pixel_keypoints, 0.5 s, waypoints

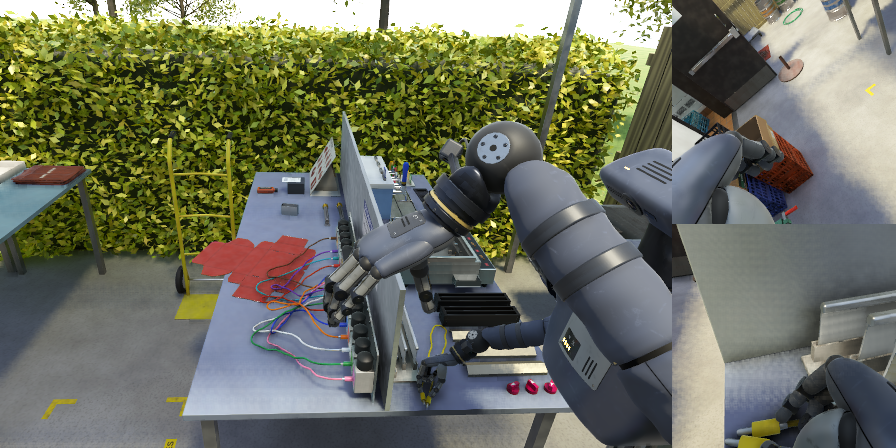R 281 517 1358, -31 94 -15, -88 -23 40, 9, tips 18 29 125, 15 64 125, 6 44 74, -10 40 66, -22 39 59. L 56 99 536, -4 89 45, 100 1 7, 96, tips 15 12 123, 21 -106 124, 4 -106 125, -13 -107 122, -28 -104 102. Base. Camera 1081, 4 -89 -45

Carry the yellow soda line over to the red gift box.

R599684507595742507588740503t498508498i501493498m500500497r500500496l501500497 L552488501588617501495619501 B500500500
